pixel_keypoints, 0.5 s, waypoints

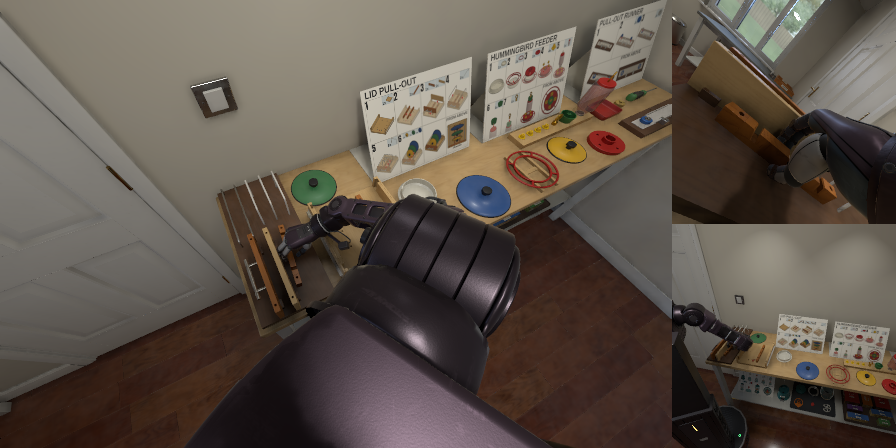R -125 88 767, -35 59 73, -87 9 -49, 26, tips 13 20 104, 20 59 105, 5 59 105, -9 34 55, -18 33 50. Base. Head -56 59. Camera 741, 0 -51 -86

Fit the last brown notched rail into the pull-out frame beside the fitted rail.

R456512485470538499452547515t500500500i500500500m500500500r500500500l500500500 B500500500
